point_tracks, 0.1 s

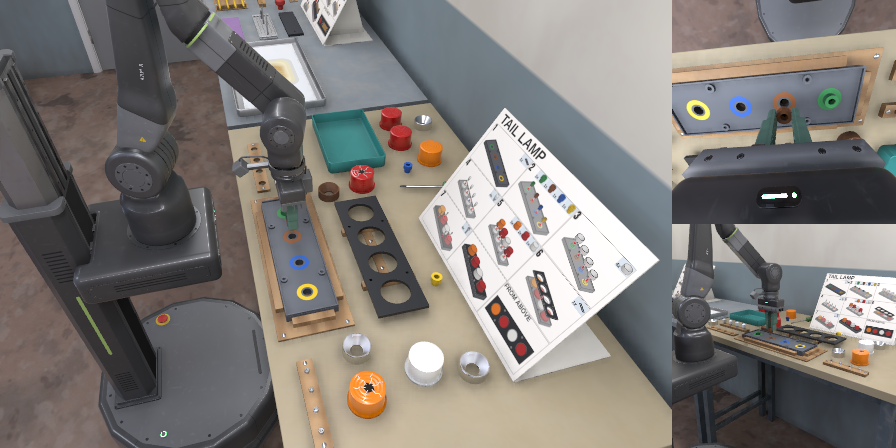R -92 -9 1012, 0 73 69, -25 -67 70, 20. Base. Camera 760, 0 -73 -69
0: (286.6, 172.4, 0.929)
1: (292.5, 225.0, 0.998)
2: (289.0, 212.2, 1.026)
base: (0.000, 0.000, 0.000)

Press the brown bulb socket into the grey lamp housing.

0: (285.8, 175.1, 0.934)
1: (290.5, 224.0, 1.009)
2: (288.8, 217.6, 1.023)
